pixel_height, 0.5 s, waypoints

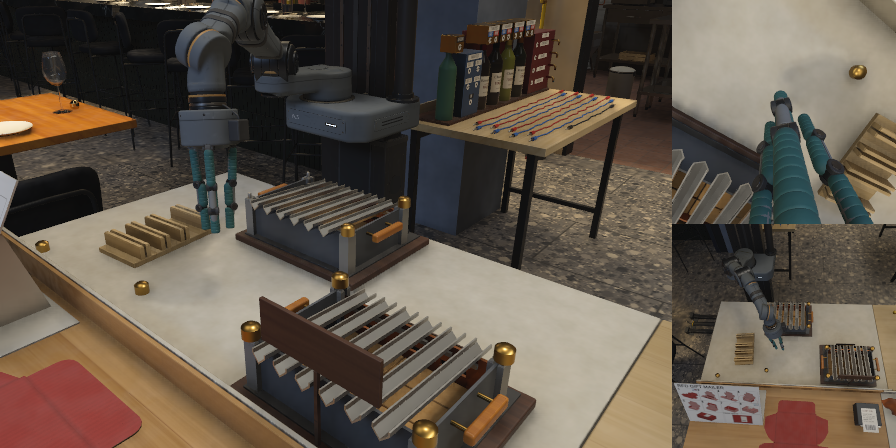R -212 417 923, 4 97 -23, -82 -10 -56, 34. Base. Camera 544, 0 41 91, 100 0 0

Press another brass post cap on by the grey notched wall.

R143254067497533503500 B500500500
